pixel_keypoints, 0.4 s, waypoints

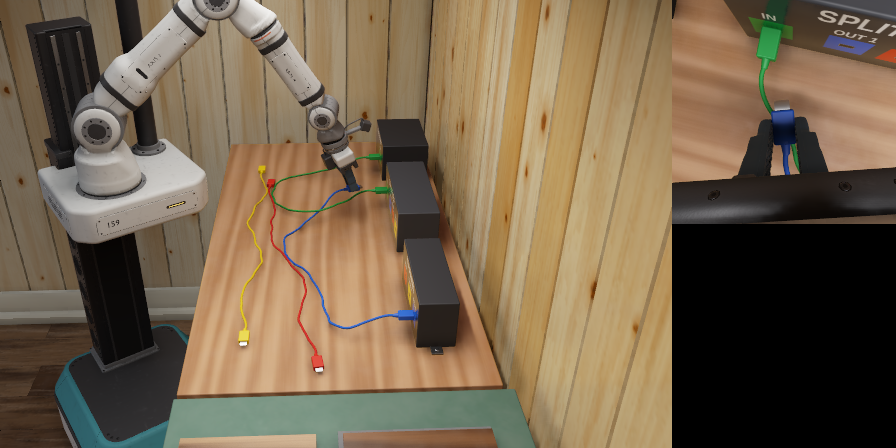R 41 -104 1836, 32 74 59, 34 49 -80, 20. Base. Camera 935, 0 -86 -51

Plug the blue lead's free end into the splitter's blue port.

R517403495532459485532464493 B500500500
